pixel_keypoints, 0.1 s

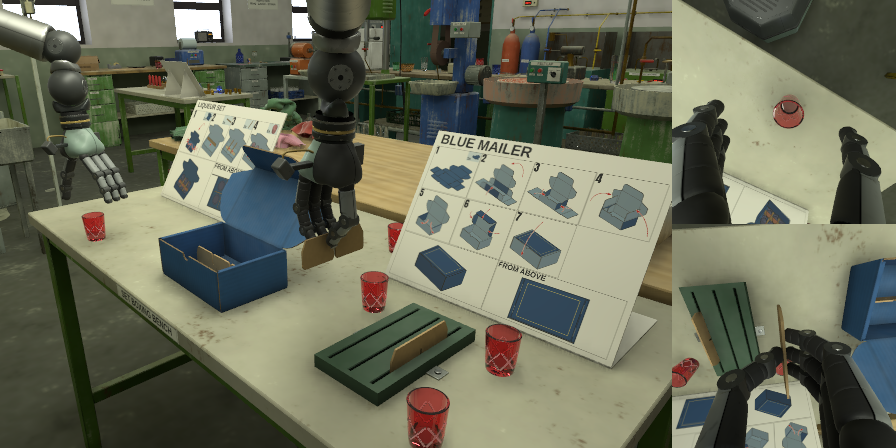R -11 16 790, -5 92 40, -68 -32 65, 0, tips 0 -8 145, 23 8 146, 0 7 146, -23 7 146. L -553 -68 1195, 8 96 27, -92 -3 38, 126, tips 0 75 145, 23 -74 146, 0 -74 147, -23 -74 146. Base. Camera 1220, -1 -94 -33

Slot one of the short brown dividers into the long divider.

R465385545467502541457494544t500512494i500494497m500492497r500493497 L244374500232453500280454500t500500500i500500500m500500500r500500501
